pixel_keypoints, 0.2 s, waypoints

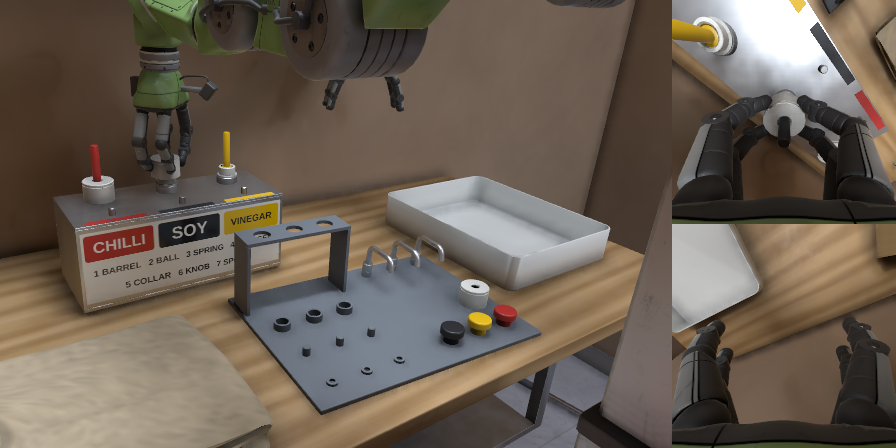R 57 -252 1232, -7 92 39, -97 2 -22, 126, tips 18 -74 147, 18 74 147, -18 74 147, -18 -74 147. L -283 -105 984, -6 92 39, -17 38 -91, 26, tips 19 21 146, 18 -21 145, -18 -21 146, -18 22 146. Base. Camera 501, 6 -92 -39

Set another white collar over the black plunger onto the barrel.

R531229500 L327308505326420512334411498t499487496i500517494m500520493r500480493 B500500500
